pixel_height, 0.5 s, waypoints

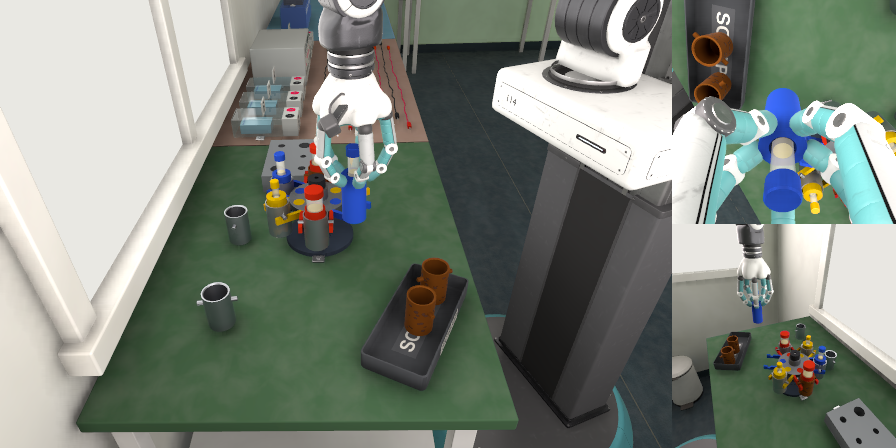R 15 356 617, 1 100 0, -34 0 94, 30, tips 0 -22 145, 20 -6 146, 13 18 146, -15 19 147, -23 -7 146. Base. Camera 615, -2 59 81, 100 3 0

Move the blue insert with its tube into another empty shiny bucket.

R266161246500503501485t500527482i462514468m474469468r526466467l540510468 B500500500
